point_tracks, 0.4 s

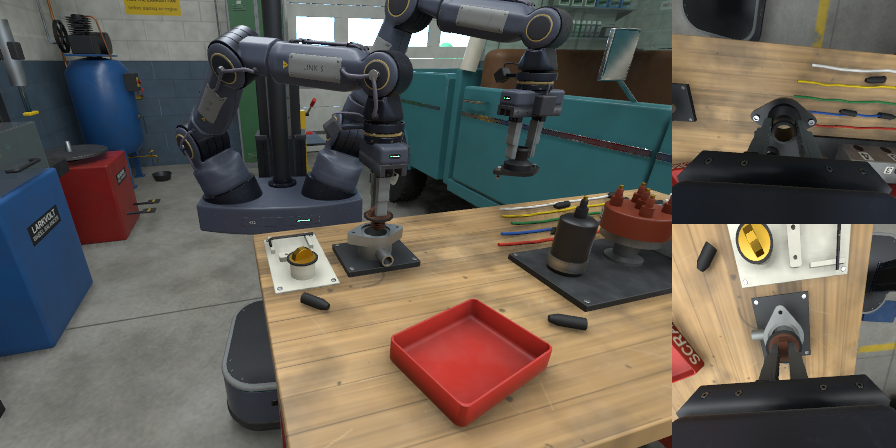R 78 -31 655, 0 91 41, -24 -40 88, 12. L 380 -148 741, 0 91 41, 96 -11 25, 34. Base. Camera 1187, 0 -91 -41
0: (381.6, 139.7, 0.605)
1: (380.9, 209.2, 0.640)
2: (374.8, 202.9, 0.669)
10: (532.5, 89.1, 0.691)
11: (530.0, 150.3, 0.747)
12: (508.0, 151.8, 0.734)
base: (0.000, 0.000, 0.000)

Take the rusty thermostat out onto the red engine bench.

0: (404.7, 123.8, 0.636)
1: (398.5, 189.7, 0.677)
2: (400.2, 186.5, 0.695)
10: (532.4, 88.8, 0.691)
11: (528.1, 150.2, 0.746)
12: (510.0, 151.4, 0.735)
